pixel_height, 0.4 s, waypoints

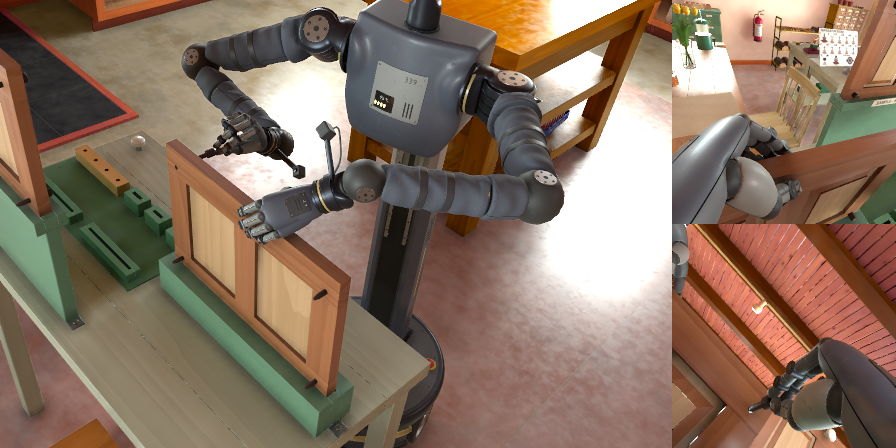R -155 841 1197, -72 2 -70, 16 -97 -20, 0, tips 15 41 124, 24 51 125, 7 51 125, -10 40 66, -21 39 60. L -66 814 968, -49 70 51, 76 6 65, 18, tips 16 -34 123, 22 -68 126, 4 -67 126, -14 -66 122, -28 -64 109. Base. Camera 1194, 6 65 76, 100 -10 0

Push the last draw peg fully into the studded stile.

R218149353t500503498i499498499m500498499r500500495l500501496 L254212378500501500486t500468483i498521493m501509497r500502499l501502500
